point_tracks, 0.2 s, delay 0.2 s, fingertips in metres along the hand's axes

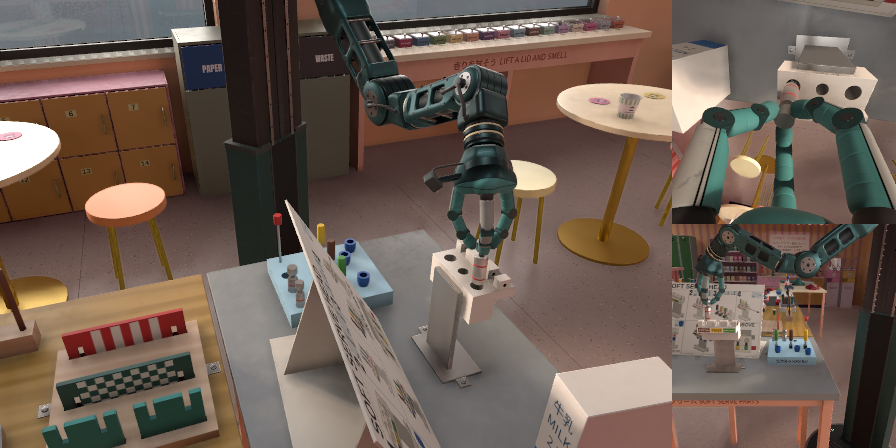R 236 30 856, 9 93 37, 14 -37 92, 15, tips 0 -15 151, 14 8 152, -15 8 152. Base. Camera 750, 0 -86 -52
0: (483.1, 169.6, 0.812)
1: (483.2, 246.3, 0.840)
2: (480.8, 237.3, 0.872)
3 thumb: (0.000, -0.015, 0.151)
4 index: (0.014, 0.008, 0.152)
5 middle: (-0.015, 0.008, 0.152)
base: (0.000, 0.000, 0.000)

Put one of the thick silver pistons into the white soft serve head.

0: (484.2, 172.3, 0.810)
1: (482.8, 246.5, 0.847)
2: (481.4, 241.0, 0.865)
3 thumb: (0.000, 0.005, 0.140)
4 index: (-0.013, -0.007, 0.133)
5 middle: (0.012, -0.007, 0.133)
